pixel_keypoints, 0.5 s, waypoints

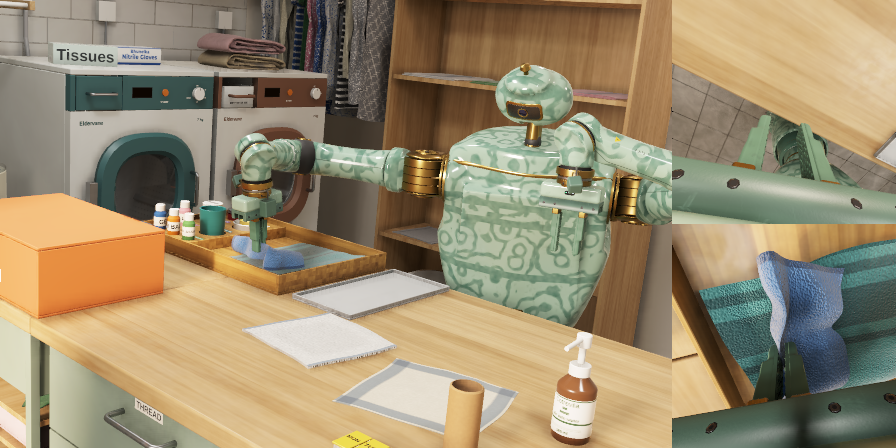R -172 49 1902, 1 95 31, 68 -23 70, 5. L 438 43 1623, -7 97 22, -88 -16 45, 30. Base. Camera 545, 8 -97 -22

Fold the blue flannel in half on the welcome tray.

R409465488411544493417540490 B500500500
